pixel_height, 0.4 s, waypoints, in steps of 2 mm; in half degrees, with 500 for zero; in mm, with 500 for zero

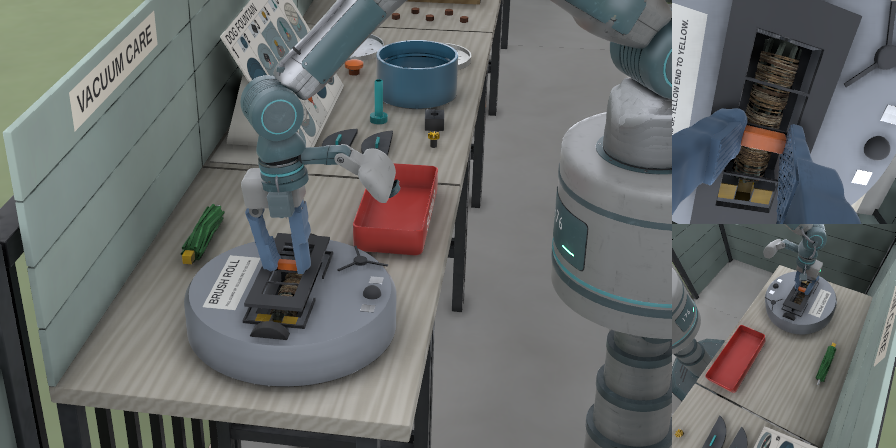R -72 859 1422, 11 99 -1, 97 -11 -19, 30. Camera 1815, -1 49 87, 100 2 0

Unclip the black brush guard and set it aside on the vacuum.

R256259476500500500489
